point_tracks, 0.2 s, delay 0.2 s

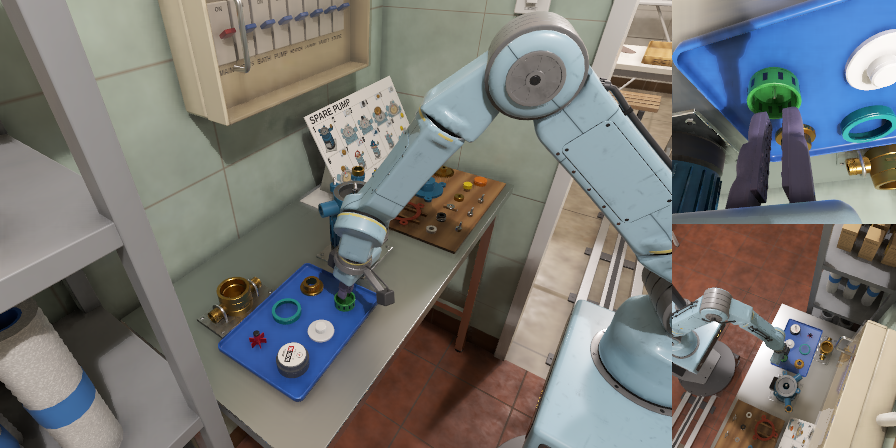R 17 134 789, -15 72 68, -60 48 -64, 10. Camera 625, -3 -81 -59
0: (354.2, 249.8, 0.708)
1: (347.7, 285.8, 0.799)
2: (338.9, 294.6, 0.780)

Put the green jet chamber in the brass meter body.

0: (353.9, 256.3, 0.722)
1: (347.6, 291.0, 0.813)
2: (338.9, 299.7, 0.794)
